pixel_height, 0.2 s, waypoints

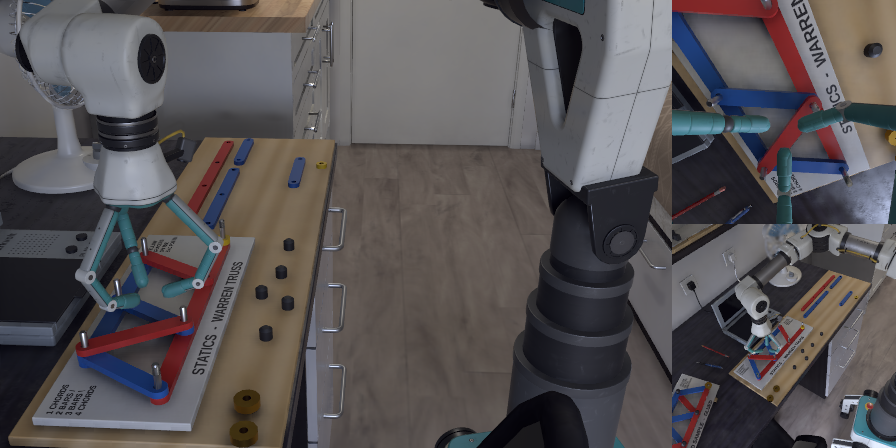R -213 454 697, -1 100 -1, 50 0 -87, 31, tips 0 -22 168, 19 11 168, -19 11 167. Base. Camera 513, 0 44 90, 100 0 0

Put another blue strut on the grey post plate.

R177279061500487499499t500500500i500500499m500500500 B500500500
